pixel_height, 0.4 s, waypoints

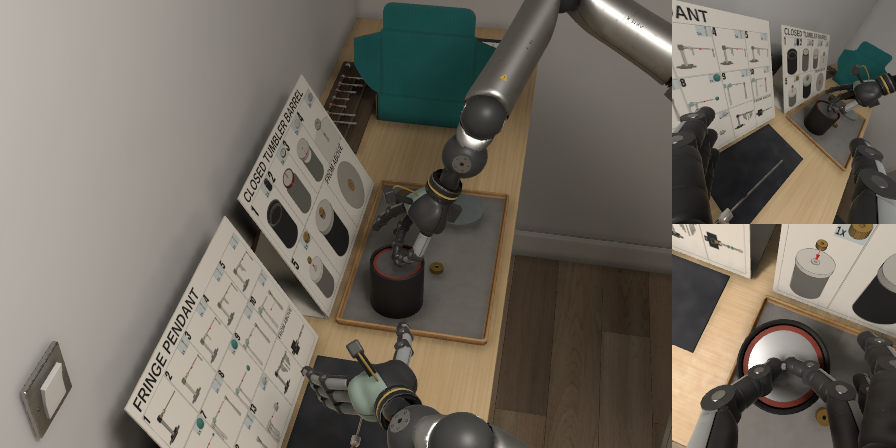R 79 1128 1275, -46 88 -6, -21 -4 98, 0, tips 0 -10 144, 23 77 145, 0 7 147, -23 78 145. L 3 1007 915, -29 36 88, 86 -30 41, 126, tips 0 76 145, 23 -74 147, 0 -74 147, -23 -74 147. Base. Camera 1249, -2 64 77, 100 3 0

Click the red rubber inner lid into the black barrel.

R399258112t500515493i500500500m500476487r500500500 L359357243500500500500 B500500500
